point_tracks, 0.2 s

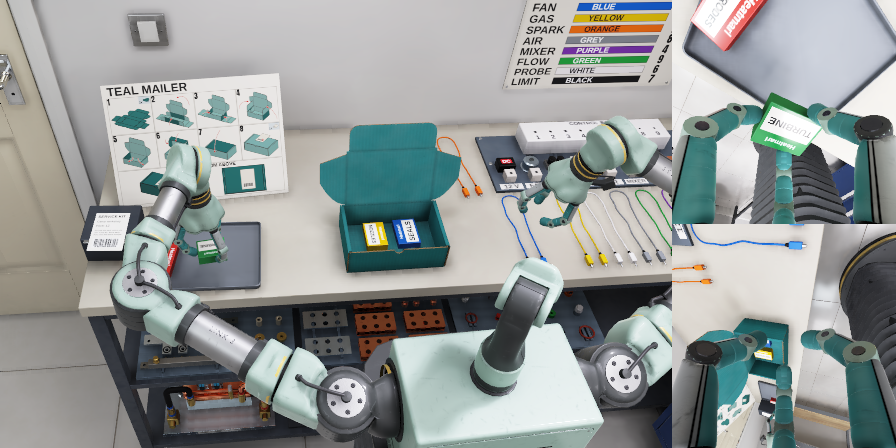R 417 -31 1327, -32 48 82, -39 72 -57, 40, tips 0 -28 147, 24 14 147, -24 14 146. L -272 51 1375, 2 68 74, 29 -71 64, 52, tips 0 35 146, 28 -16 145, -30 -18 146. Base. Camera 1977, 4 -68 -73
0: (571.8, 177.0, 1.229)
1: (538.8, 197.9, 1.344)
2: (532.7, 218.2, 1.310)
3: (0.000, -0.028, 0.147)
4: (0.024, 0.014, 0.147)
5: (-0.024, 0.014, 0.146)
10: (198.5, 208.2, 1.287)
11: (215.2, 234.7, 1.398)
12: (201.3, 259.3, 1.352)
13: (0.000, 0.035, 0.146)
14: (0.028, -0.016, 0.145)
15: (-0.030, -0.018, 0.146)
base: (0.000, 0.000, 0.000)

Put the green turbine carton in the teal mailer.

0: (571.7, 176.9, 1.229)
1: (538.7, 197.8, 1.345)
2: (532.6, 218.1, 1.310)
3: (0.000, -0.028, 0.146)
5: (-0.023, 0.013, 0.147)
10: (238.9, 201.1, 1.292)
11: (245.6, 229.8, 1.400)
12: (244.8, 249.9, 1.362)
13: (0.000, 0.025, 0.143)
14: (0.019, -0.011, 0.142)
15: (-0.019, -0.007, 0.142)
